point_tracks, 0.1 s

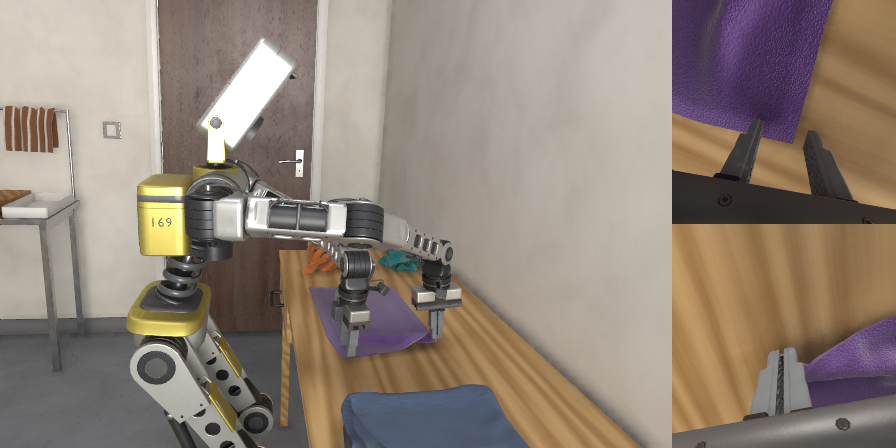R 246 268 1244, 4 97 25, -99 8 -14, 3. L 28 286 1192, -8 94 33, 31 34 -89, 40. Base. Camera 1363, 5 -97 -24
0: (435.4, 286.1, 1.214)
1: (439.4, 331.3, 1.245)
2: (430.5, 332.3, 1.242)
10: (351.4, 298.8, 1.152)
11: (351.0, 351.4, 1.165)
12: (342.6, 337.4, 1.218)
base: (0.000, 0.000, 0.000)

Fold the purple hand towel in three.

0: (435.3, 286.0, 1.214)
1: (439.1, 331.3, 1.245)
2: (430.8, 332.2, 1.242)
10: (351.4, 300.7, 1.153)
11: (350.9, 353.2, 1.167)
12: (342.4, 339.0, 1.220)
